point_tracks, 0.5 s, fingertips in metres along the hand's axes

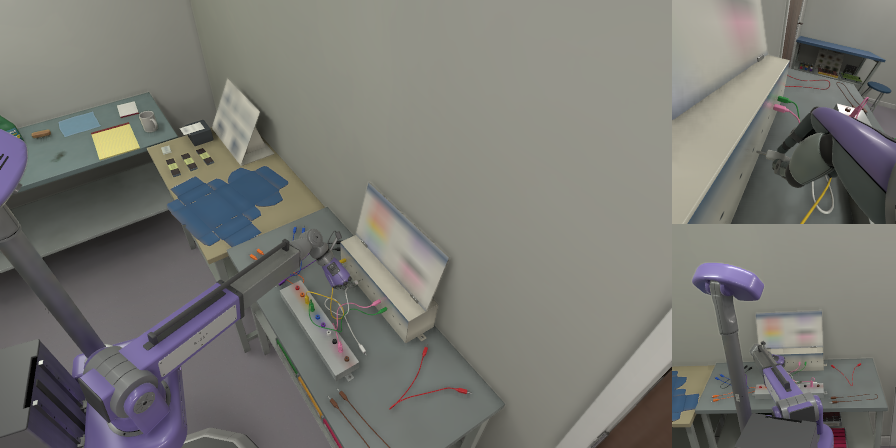R 58 214 1656, 44 49 76, 42 63 -65, 0, tips 13 37 122, 16 58 121, 7 33 70, -8 29 64, -17 31 56. Base. Camera 1392, -3 -71 -70
0: (336.8, 268.3, 1.565)
1: (349.9, 280.0, 1.663)
2: (352.3, 284.0, 1.649)
3 thumb: (0.013, 0.037, 0.122)
4 index: (0.016, 0.058, 0.121)
5 middle: (0.007, 0.033, 0.070)
6 ring: (-0.008, 0.029, 0.064)
7 little: (-0.017, 0.031, 0.056)
base: (0.000, 0.000, 0.000)

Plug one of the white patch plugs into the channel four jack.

0: (339.3, 266.9, 1.570)
1: (352.7, 278.6, 1.666)
2: (355.1, 282.7, 1.653)
3 thumb: (0.017, 0.051, 0.117)
4 index: (0.018, 0.047, 0.119)
5 middle: (0.007, 0.032, 0.070)
6 ring: (-0.008, 0.029, 0.063)
